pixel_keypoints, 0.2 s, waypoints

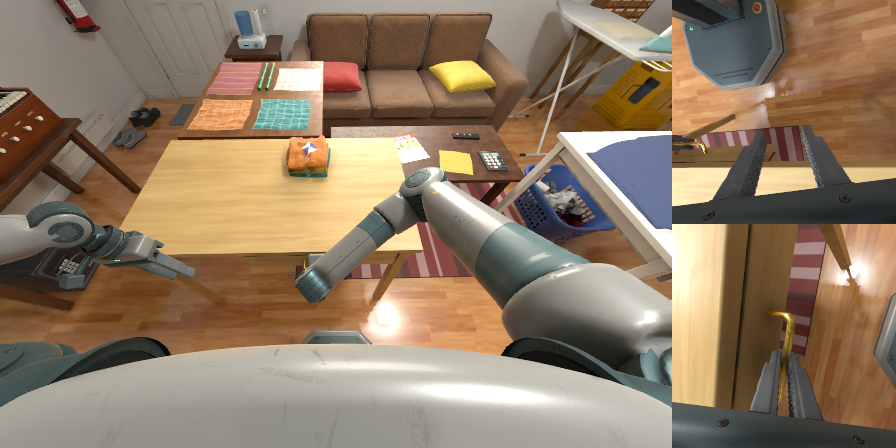R -55 162 798, 0 6 100, 3 100 -6, 11. L -427 136 614, 26 52 81, -97 13 22, 50. Base. Head 0 57. Camera 1444, 0 -54 -84

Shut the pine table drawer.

R481570508484558506484566508 L302546501 B500500500 E500499
